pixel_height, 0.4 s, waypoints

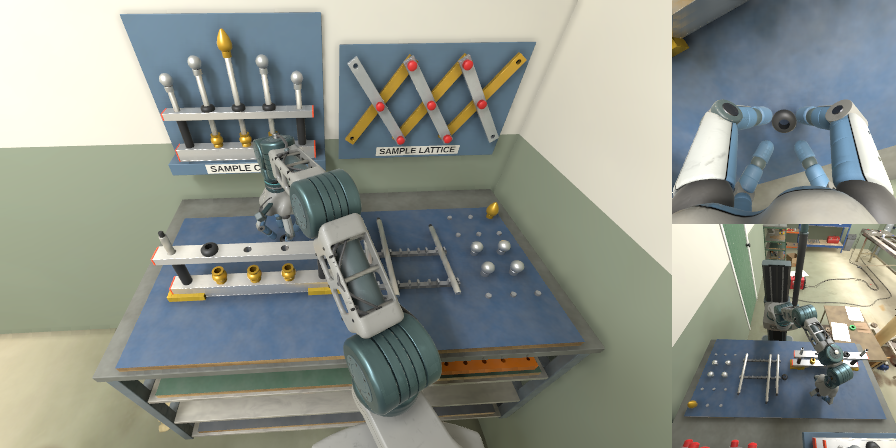R -152 621 639, 0 100 0, -43 0 90, 48, tips 0 -33 157, 34 0 157, 0 33 157, -34 0 157. Base. Head -4 43. Camera 684, 0 68 73, 100 0 0

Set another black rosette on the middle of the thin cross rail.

R285236037500501500499t500500500i500500500m500500500r500500500 B500500500
